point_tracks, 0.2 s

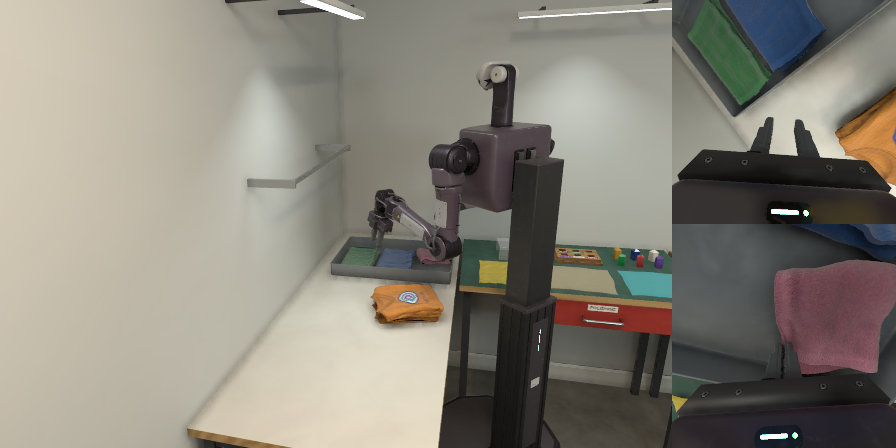R 503 163 2305, 4 95 31, -9 -30 95, 2. L 170 69 2055, -13 83 54, 53 52 -67, 30. Base. Camera 1713, -4 -95 -31
0: (442.1, 233.5, 2.268)
1: (442.1, 258.3, 2.294)
2: (440.7, 256.6, 2.316)
10: (380.4, 215.5, 1.990)
11: (378.7, 242.6, 2.038)
12: (371.8, 236.3, 2.071)
base: (0.000, 0.000, 0.000)

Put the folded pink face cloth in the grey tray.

0: (442.3, 232.1, 2.265)
1: (442.3, 256.9, 2.292)
2: (441.0, 255.3, 2.312)
10: (380.5, 215.5, 1.989)
11: (378.8, 242.7, 2.037)
12: (371.9, 236.3, 2.070)
